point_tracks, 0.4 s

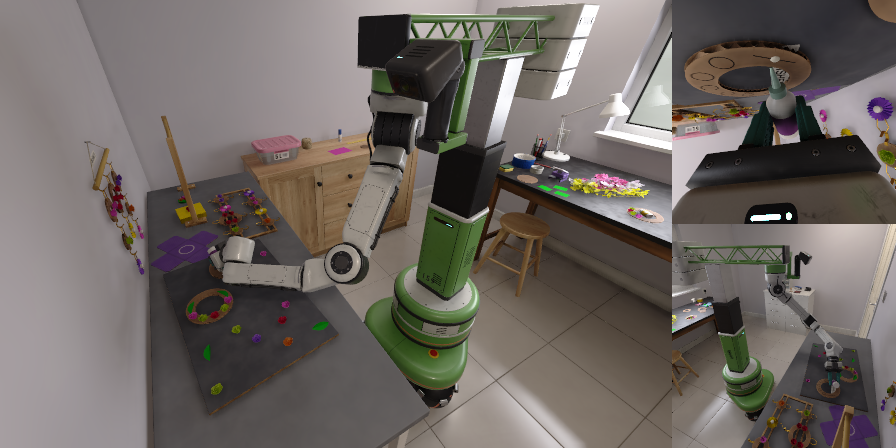R -410 122 1048, -59 20 78, -68 41 -61, 33. Base. Camera 727, -2 -84 -55
0: (228.1, 253.7, 0.953)
1: (224.4, 254.2, 1.064)
2: (210.4, 261.6, 1.031)
base: (0.000, 0.000, 0.000)

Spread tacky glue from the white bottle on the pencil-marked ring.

0: (239.9, 250.7, 0.972)
1: (234.3, 252.0, 1.080)
2: (222.6, 258.2, 1.051)
